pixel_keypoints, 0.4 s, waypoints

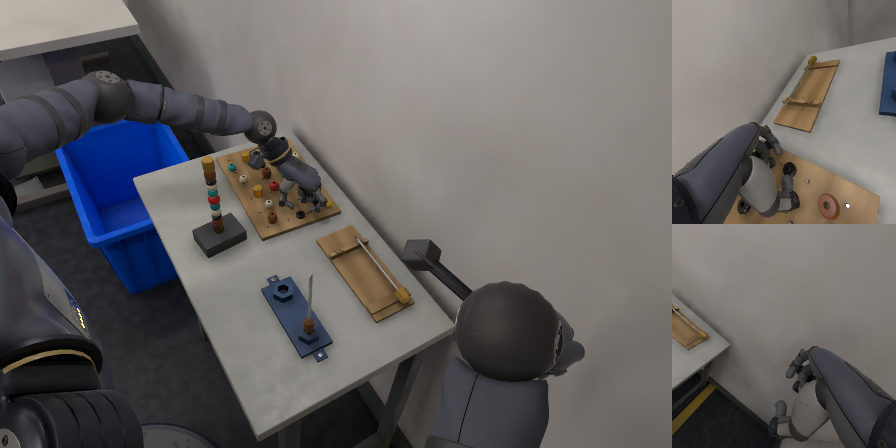R 184 155 565, -6 67 74, 78 -43 45, 21, tips 16 22 106, 17 73 107, 6 44 74, -10 40 66, -22 39 59. L -82 -31 1195, -9 79 61, -98 -16 7, 19, tips 17 -23 106, 17 -71 108, 6 -44 75, -10 -40 66, -22 -39 60. Base. Camera 895, 6 -67 -74

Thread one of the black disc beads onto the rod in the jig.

R700616500651718502672691498t500501500i501500500m500500499r500500499l501499500 L467425513456485513474490512t500500500i500501499m500500500r500500500l500501500 B500500500
